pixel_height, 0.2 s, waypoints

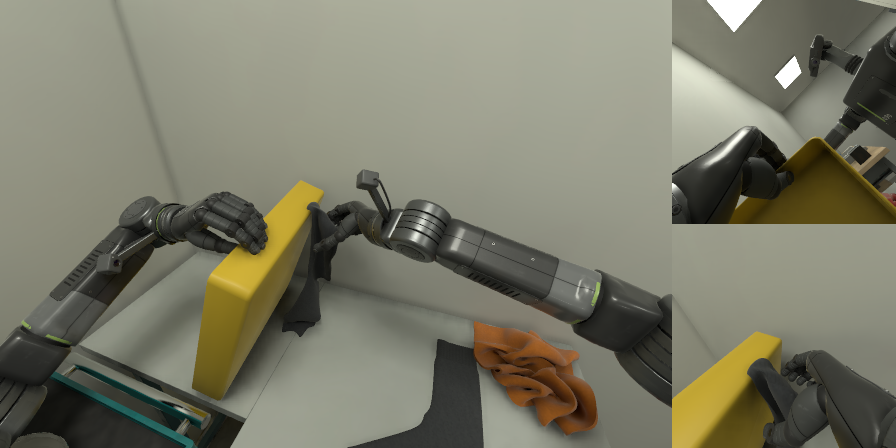R -24 313 484, -79 59 19, 17 -9 98, 70, tips 15 4 124, 21 89 125, 4 89 125, -13 90 121, -27 88 109. L -122 246 335, 87 42 -27, -35 90 27, 0, tips 15 -41 124, 17 -54 123, 4 -52 124, -12 -49 120, -28 -54 109. Base. Head 8 30. Camera 568, 0 52 86, 100 0 0

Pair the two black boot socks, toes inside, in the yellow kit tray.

R318231253500500500501t500500500i500500500m500500500r500500500l499504499 L251249322500500500501t500476489i502514494m500505497r500502499l500500500 B500500500
